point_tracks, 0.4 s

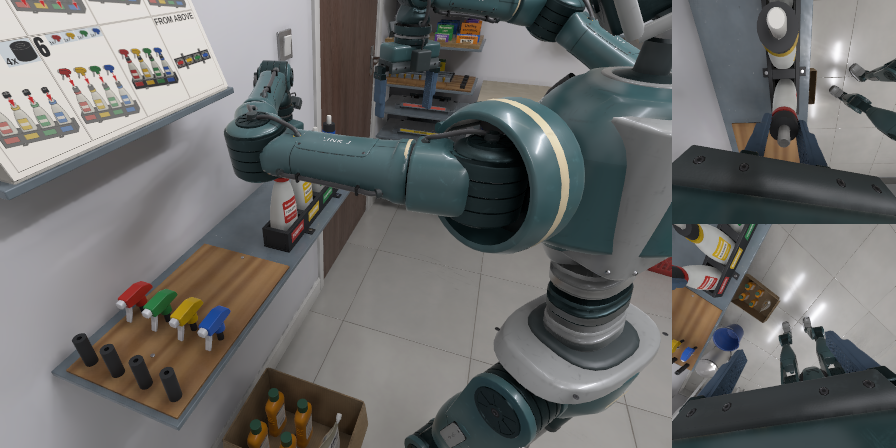R 140 -242 810, -1 83 56, 88 -27 40, 110. L -129 -129 923, -3 82 57, 80 36 -48, 34. Base. Camera 611, 1 -83 -56
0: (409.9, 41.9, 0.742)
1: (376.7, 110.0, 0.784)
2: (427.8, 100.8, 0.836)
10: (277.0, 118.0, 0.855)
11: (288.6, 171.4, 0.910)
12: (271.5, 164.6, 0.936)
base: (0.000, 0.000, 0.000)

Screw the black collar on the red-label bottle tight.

0: (409.8, 41.9, 0.742)
1: (376.6, 110.0, 0.784)
2: (427.8, 100.8, 0.836)
10: (276.9, 117.9, 0.855)
11: (285.6, 171.2, 0.910)
12: (273.3, 164.6, 0.936)
